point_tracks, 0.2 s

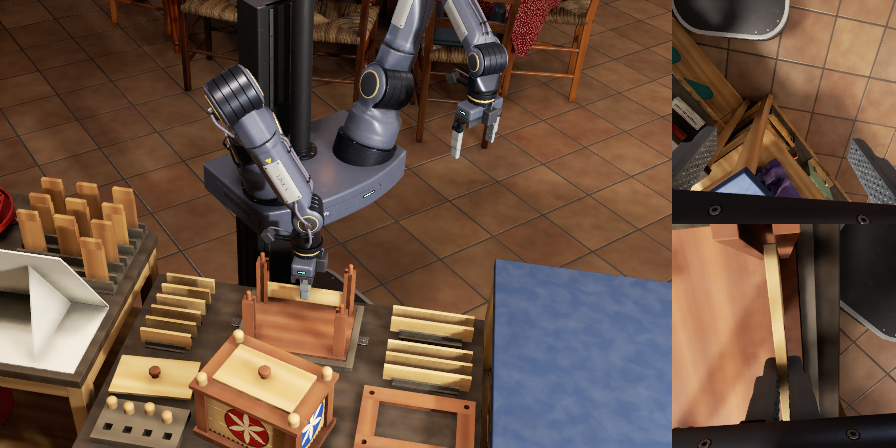R -68 152 1880, -4 78 62, 16 -61 78, 7. L 326 -189 1994, -5 79 62, 77 -36 52, 110. Base. Camera 1350, 4 -79 -62
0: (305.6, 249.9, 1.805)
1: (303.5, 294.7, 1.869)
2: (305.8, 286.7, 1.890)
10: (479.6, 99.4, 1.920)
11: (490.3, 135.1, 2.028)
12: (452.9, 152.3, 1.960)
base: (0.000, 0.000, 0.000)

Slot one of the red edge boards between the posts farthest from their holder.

0: (305.4, 255.3, 1.815)
1: (303.6, 298.8, 1.882)
2: (305.3, 292.7, 1.897)
10: (479.7, 99.4, 1.920)
11: (490.3, 135.1, 2.028)
12: (452.9, 152.3, 1.960)
